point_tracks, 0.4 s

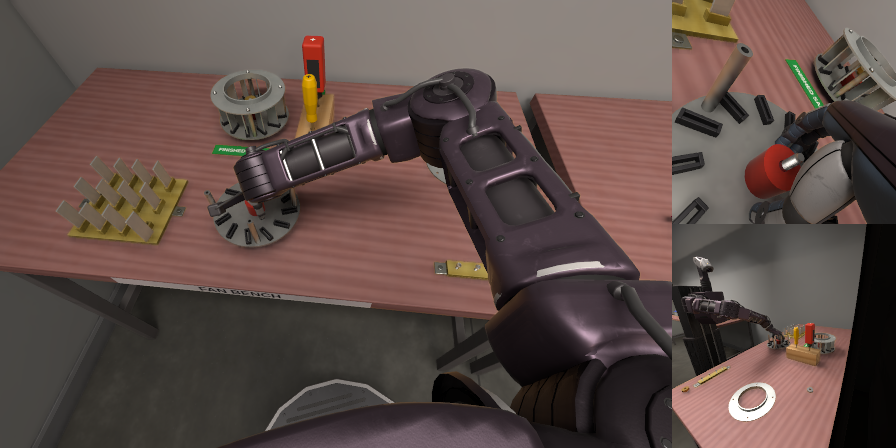R -162 -42 639, -2 54 84, -41 -77 49, 48, tips 13 9 104, 20 71 105, 5 70 105, -9 35 51, -18 34 46. Base. Head -14 56. Camera 550, 0 -55 -83
0: (242.6, 161.0, 0.538)
1: (260.9, 215.1, 0.622)
2: (251.2, 190.5, 0.656)
3: (0.013, 0.009, 0.104)
4: (0.020, 0.071, 0.105)
5: (0.005, 0.070, 0.105)
6: (-0.009, 0.035, 0.051)
7: (-0.018, 0.034, 0.046)
base: (0.000, 0.000, 0.000)
head: (-0.236, 0.986)

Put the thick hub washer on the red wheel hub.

0: (240.6, 156.0, 0.529)
1: (259.4, 211.6, 0.613)
2: (249.7, 186.9, 0.646)
3: (0.012, 0.009, 0.104)
4: (0.020, 0.070, 0.105)
6: (-0.009, 0.035, 0.054)
7: (-0.018, 0.033, 0.049)
